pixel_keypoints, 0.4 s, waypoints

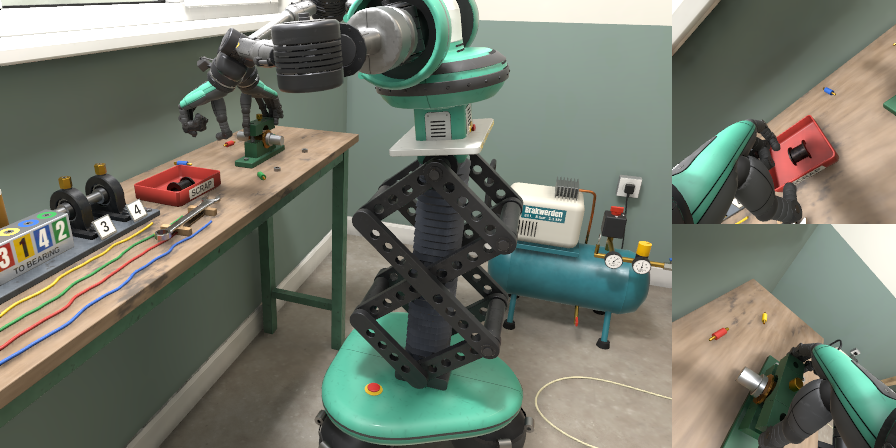R -207 -257 1429, 1 90 43, 35 -41 84, 96, tips 14 -9 123, 21 112 120, 4 110 125, -12 104 122, -29 104 103. L -276 -179 1160, -2 91 40, 93 16 -32, 30, tips 16 -16 107, 16 -78 107, 6 -44 74, -10 -40 66, -21 -39 59. Base. Camera 1227, 1 -92 -40

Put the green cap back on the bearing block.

R417286501411363503430347499t499522502i499474506m500480502r502499500l500500500 L366289500382376499360372501t500500500i500500500m500500500r500500500l500500500 B500500500
